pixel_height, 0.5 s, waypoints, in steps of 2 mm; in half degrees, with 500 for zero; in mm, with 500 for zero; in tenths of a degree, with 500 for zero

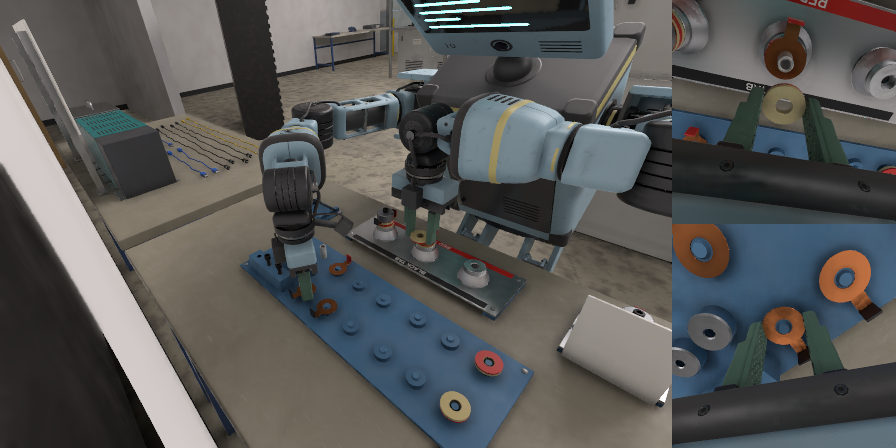R -92 441 473, 0 100 1, 22 0 -98, 35. L 139 382 541, 1 100 0, 68 0 -73, 37. Base. Camera 1347, -4 54 84, 100 7 0

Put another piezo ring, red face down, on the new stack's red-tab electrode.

R304285453500500500498 L421229482501500500494 B500500500
